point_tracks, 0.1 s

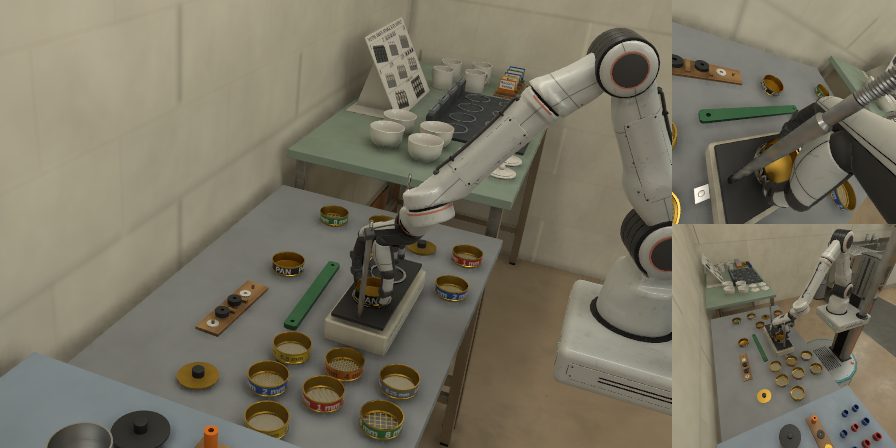R 79 134 1625, -8 89 45, -40 -45 80, 73, tips 22 20 177, 33 113 178, 9 115 178, -14 61 79, -31 60 73. Base. Camera 1688, 9 -89 -45
0: (377.9, 236.4, 1.571)
1: (381.6, 296.7, 1.588)
2: (362.6, 274.6, 1.662)
3: (0.022, 0.020, 0.177)
4: (0.033, 0.113, 0.178)
5: (0.009, 0.115, 0.178)
6: (-0.014, 0.061, 0.079)
7: (-0.031, 0.060, 0.073)
base: (0.000, 0.000, 0.000)

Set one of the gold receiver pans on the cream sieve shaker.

0: (378.2, 236.3, 1.570)
1: (380.4, 294.8, 1.593)
2: (364.2, 276.0, 1.656)
3: (0.022, 0.022, 0.177)
4: (0.034, 0.113, 0.178)
5: (0.009, 0.114, 0.178)
6: (-0.014, 0.062, 0.079)
